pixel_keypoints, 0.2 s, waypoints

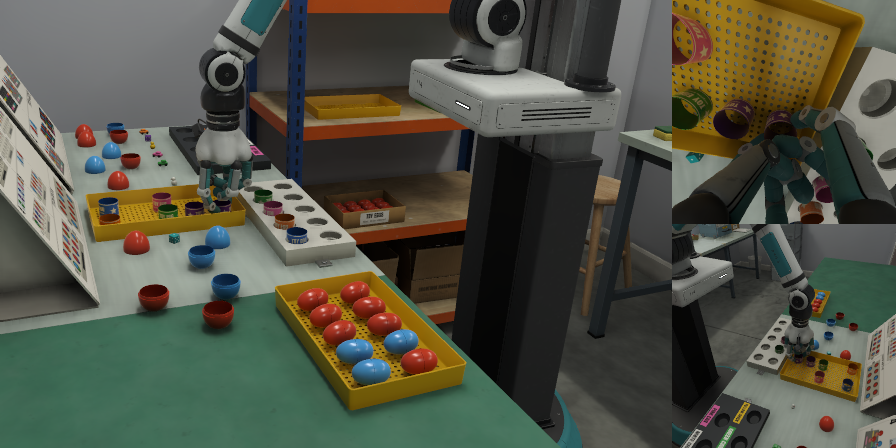R -210 -38 1338, -4 92 39, 96 15 -25, 20, tips 0 29 98, 23 -6 147, 5 -12 115, -6 -11 115, -23 -6 147. Camera 527, 5 -92 -39

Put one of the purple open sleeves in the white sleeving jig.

R387364496378454496399459495t500499502i484500492m487499487r513498488l516501492
